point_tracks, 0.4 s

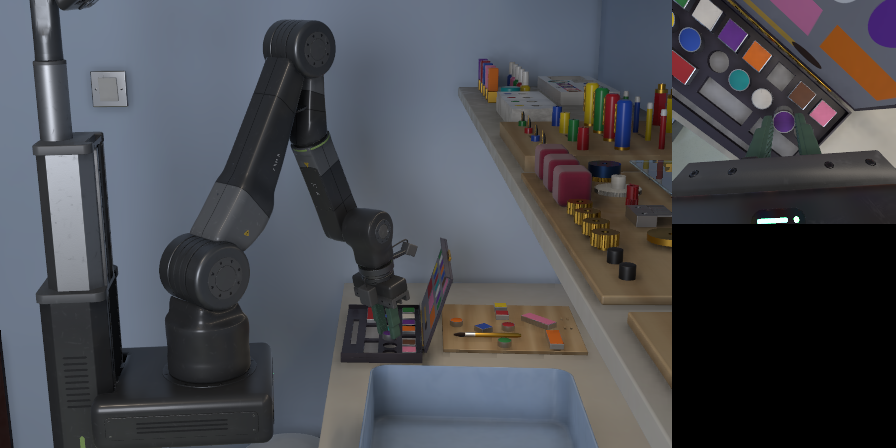R 105 212 1897, 19 90 38, 66 17 -73, 26. Base. Camera 731, -2 -97 -25
0: (377.3, 275.6, 1.851)
1: (379.6, 325.4, 1.914)
2: (395.6, 331.4, 1.880)
base: (0.000, 0.000, 0.000)

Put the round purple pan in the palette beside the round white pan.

0: (378.0, 275.8, 1.851)
1: (384.7, 327.2, 1.905)
2: (391.8, 329.9, 1.890)
